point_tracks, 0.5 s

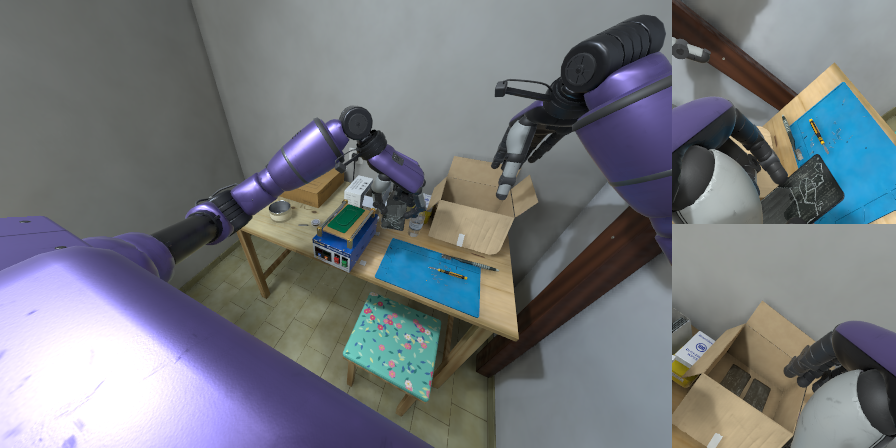R 501 -145 678, 1 77 64, 46 -57 68, 168, tips 26 -18 216, 37 182 218, 7 183 219, -22 184 213, -49 181 180. L 210 -39 790, 8 64 77, -94 -21 27, 32, tips 27 -42 206, 27 -122 209, 11 -79 109, -18 -75 98, -39 -74 89. Camera 693, -1 -76 -65
0: (521.7, 134.5, 0.601)
1: (502.1, 189.6, 0.614)
2: (499.4, 162.8, 0.742)
3: (0.026, -0.018, 0.216)
4: (0.037, 0.182, 0.218)
5: (0.007, 0.183, 0.219)
6: (-0.022, 0.184, 0.213)
7: (-0.049, 0.181, 0.180)
10: (399.1, 186.0, 0.698)
11: (387.0, 210.6, 0.797)
12: (401.9, 213.4, 0.783)
13: (0.027, -0.042, 0.206)
14: (0.027, -0.122, 0.209)
15: (0.011, -0.079, 0.109)
16: (-0.018, -0.075, 0.098)
17: (-0.039, -0.074, 0.089)

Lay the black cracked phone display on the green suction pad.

0: (521.7, 134.5, 0.600)
1: (502.1, 189.6, 0.614)
2: (499.5, 162.7, 0.741)
10: (362.2, 180.9, 0.724)
11: (357.3, 206.1, 0.820)
12: (366.6, 209.1, 0.805)
13: (0.028, -0.054, 0.203)
14: (0.028, -0.110, 0.206)
16: (-0.018, -0.076, 0.097)
17: (-0.038, -0.073, 0.089)
